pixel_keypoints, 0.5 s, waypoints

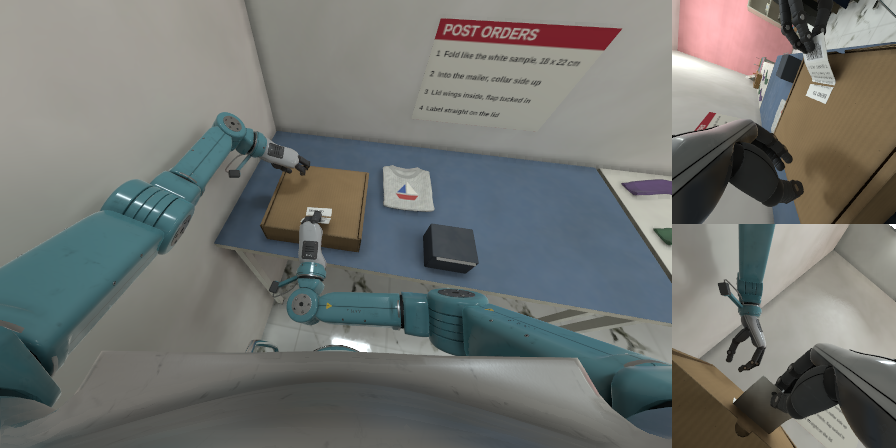R -58 -5 597, 7 -42 90, 5 -90 -43, 0, tips 15 41 124, 22 51 125, 4 52 125. L -127 -167 703, 16 13 98, -98 -9 17, 27, tips 16 -26 125, 21 -67 125, 4 -67 125. Base. Camera 621, 0 -56 -83

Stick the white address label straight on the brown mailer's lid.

R469522484t501509496i499493497m500498498 L444395500453419499465420501t500500500i500500500m500500500 B500500500
